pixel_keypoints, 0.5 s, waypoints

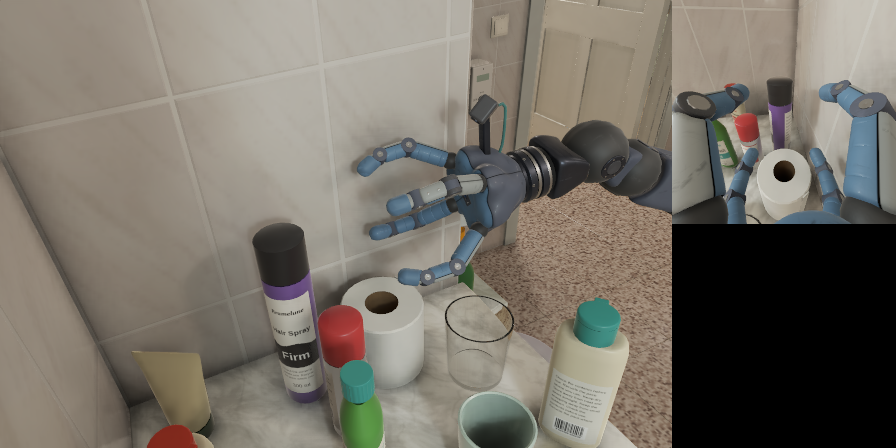R 58 -4 531, -94 31 -12, -6 22 97, 107, tips 0 -62 146, 62 0 146, 0 62 146, -62 0 146. Base. Camera 1623, -10 -84 -54

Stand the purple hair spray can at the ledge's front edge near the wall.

R635451509547481516529516491t500508500i491500500m500491500r509500500 B500500500
